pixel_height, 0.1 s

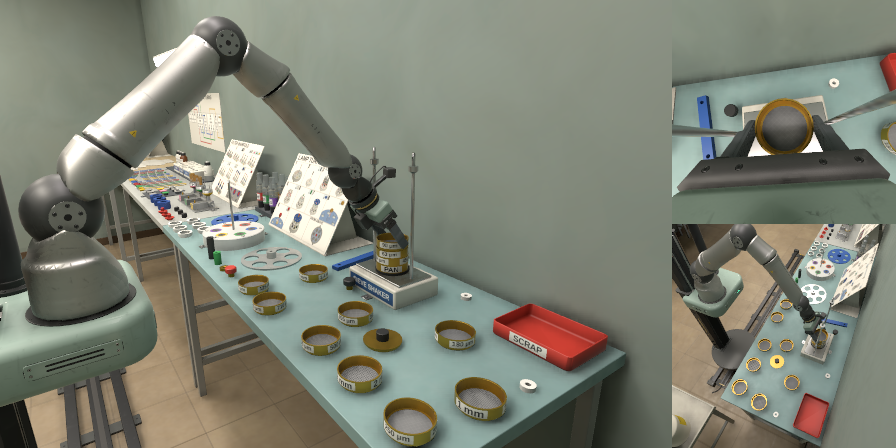R 127 359 1043, 50 82 28, 48 0 -88, 79. Base. Camera 500, -1 29 96, 100 3 0

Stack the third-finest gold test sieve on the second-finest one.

R391239136500500500490
